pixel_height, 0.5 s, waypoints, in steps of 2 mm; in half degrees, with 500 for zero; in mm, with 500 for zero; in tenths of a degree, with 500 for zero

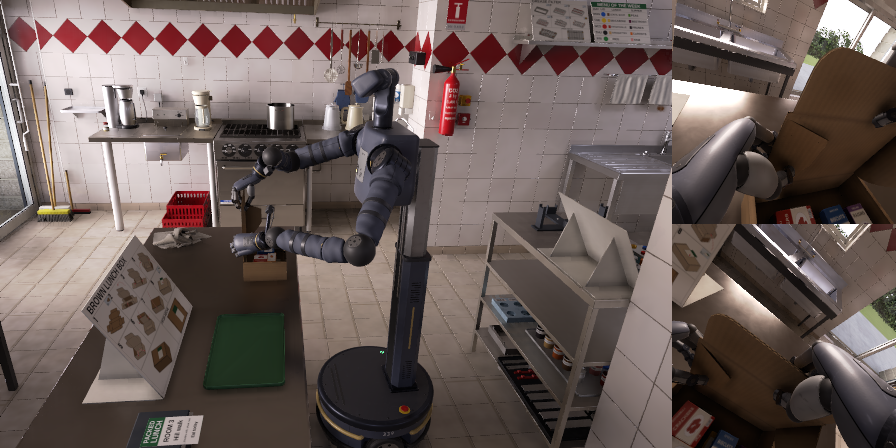R -325 625 1651, -3 100 -1, -98 -3 -17, 0, tips 15 41 123, 20 53 123, 6 53 125, -13 53 120, -28 53 109. L -307 724 1553, -16 56 82, 99 3 17, 4, tips 16 -40 122, 21 -58 125, 4 -60 124, -13 -59 121, -27 -60 109. Base. Camera 1740, 1 38 93, 100 -3 0

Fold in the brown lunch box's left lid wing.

R243207557500500500500t503523489i500490495m499489494r501497499l500499500 L244244508500500500496t500501500i500500500m500500500r500500500l500500500 B500500500
